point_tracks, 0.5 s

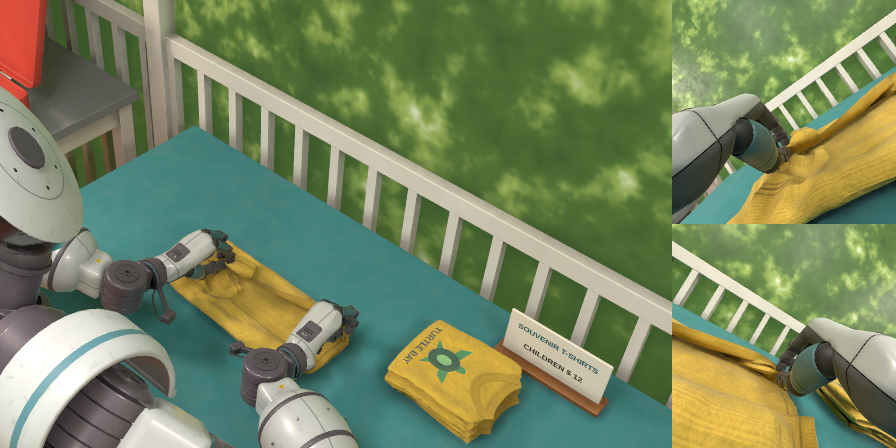R 7 211 1853, 41 19 89, 54 -84 -6, 0, tips 22 53 151, 31 70 154, 6 68 154. L -242 81 1964, 40 20 89, -54 84 5, 0, tips 22 -53 150, 29 -71 154, 6 -67 152. Base. Camera 1414, 6 -75 -66
0: (313.1, 322.3, 1.746)
1: (335.9, 332.4, 1.854)
2: (341.3, 324.1, 1.853)
3: (0.022, 0.053, 0.151)
4: (0.031, 0.070, 0.154)
5: (0.006, 0.068, 0.154)
10: (190.8, 251.2, 1.856)
11: (218.8, 264.9, 1.964)
12: (223.8, 257.0, 1.963)
13: (0.022, -0.053, 0.150)
14: (0.029, -0.071, 0.154)
15: (0.006, -0.067, 0.152)
base: (0.000, 0.000, 0.000)

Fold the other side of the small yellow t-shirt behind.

0: (307.4, 324.9, 1.733)
1: (331.1, 335.4, 1.840)
2: (336.6, 327.1, 1.839)
3: (0.025, 0.072, 0.143)
4: (0.029, 0.053, 0.147)
5: (0.006, 0.062, 0.151)
10: (188.8, 250.9, 1.851)
11: (216.2, 266.0, 1.959)
12: (221.4, 258.1, 1.958)
13: (0.024, -0.070, 0.143)
14: (0.029, -0.055, 0.148)
15: (0.007, -0.063, 0.151)
